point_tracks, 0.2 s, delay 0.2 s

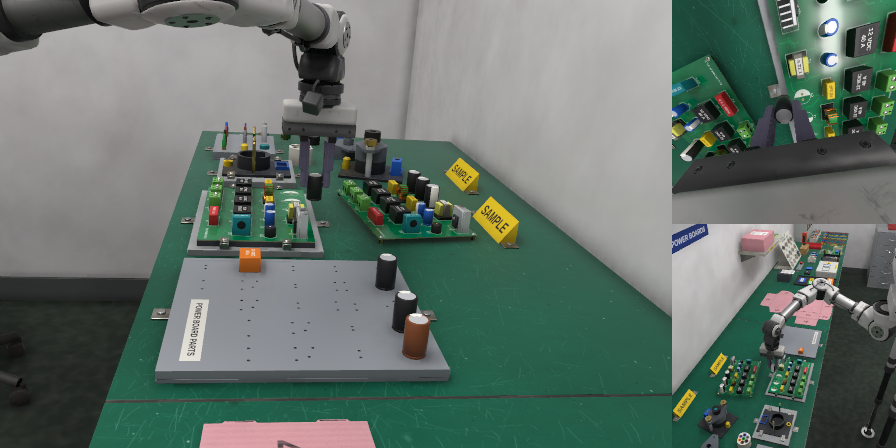R -33 -72 1022, -7 94 33, -99 -3 -14, 24. Base. Camera 342, 7 -94 -34
0: (319.0, 102.3, 0.982)
1: (327.6, 178.5, 1.025)
2: (300.3, 177.4, 1.019)
base: (0.000, 0.000, 0.000)

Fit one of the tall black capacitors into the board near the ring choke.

0: (297.5, 94.8, 1.057)
1: (299.6, 165.7, 1.098)
2: (287.7, 165.2, 1.096)
